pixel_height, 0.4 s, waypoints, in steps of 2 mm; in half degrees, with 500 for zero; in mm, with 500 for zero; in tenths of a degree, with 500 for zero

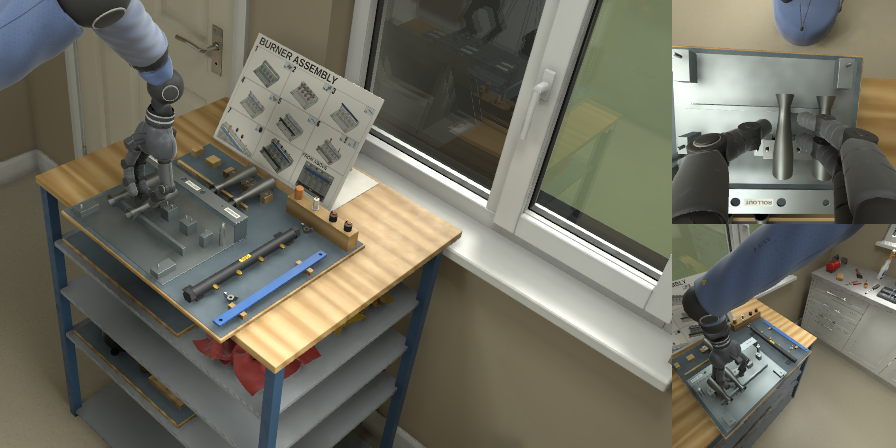R -295 1143 1484, -15 98 -14, -73 -2 68, 32, tips 0 -28 176, 15 26 178, -15 27 178. Base. Camera 2131, 7 62 78, 99 -12 0

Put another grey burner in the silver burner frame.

R194166507503498502502t500499500i500501501m500501501 B500500500
